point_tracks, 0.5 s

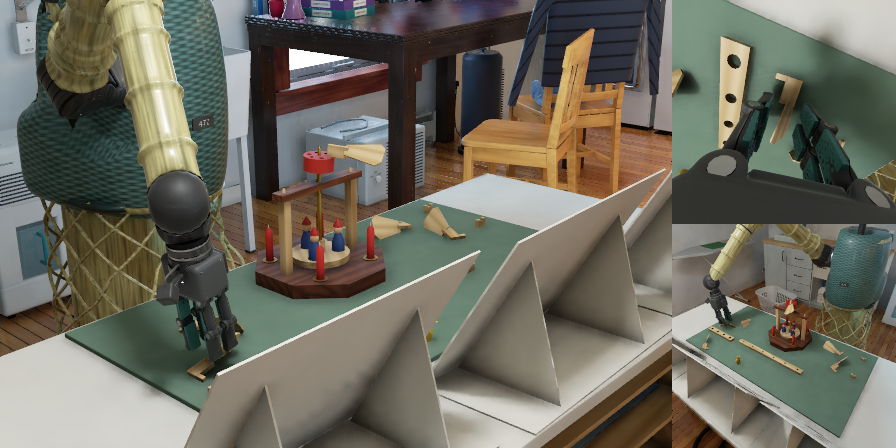R -187 170 1428, 12 86 49, -75 -24 61, 37. Base. Camera 702, -2 -94 -34
0: (193.6, 269.1, 1.370)
1: (222.3, 343.0, 1.411)
2: (196.4, 331.0, 1.446)
base: (0.000, 0.000, 0.000)

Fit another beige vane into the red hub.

0: (194.1, 278.8, 1.376)
1: (222.7, 352.0, 1.417)
2: (196.9, 339.9, 1.452)
